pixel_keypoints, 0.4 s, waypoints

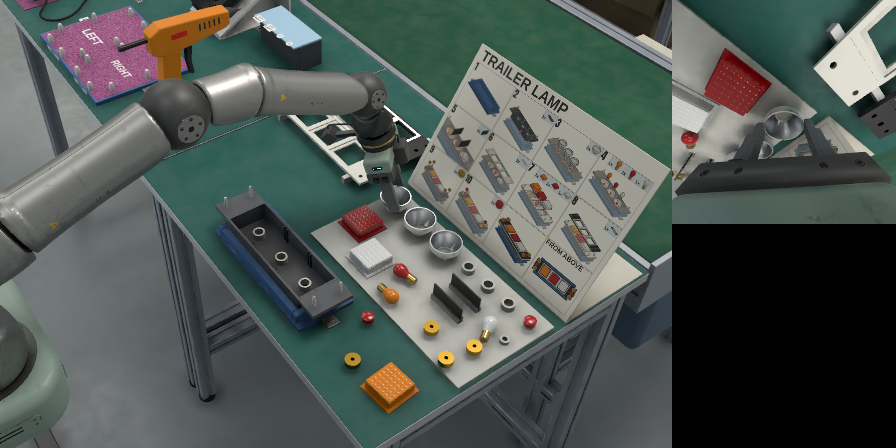R 110 -58 1542, 28 71 64, 16 -70 70, 56. Base. Camera 1089, 1 -71 -70

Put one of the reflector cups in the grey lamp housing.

R539363488553458490558420488 B500500500
